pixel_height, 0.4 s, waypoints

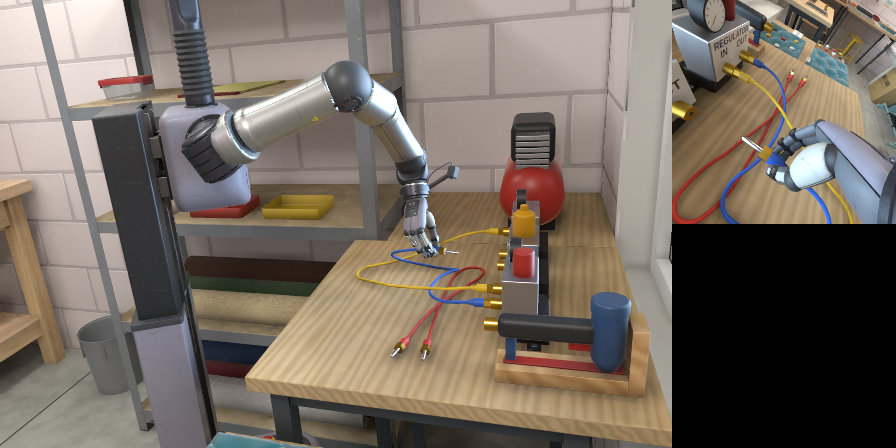R 169 472 1148, 40 91 7, -50 28 -82, 11, tips 12 28 104, 20 51 105, 6 51 105, -8 36 47. Base. Camera 558, -3 33 95, 100 10 0

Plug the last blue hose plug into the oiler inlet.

R463249067507475495489t503518494i499491497m499490495r500500500 B500500500
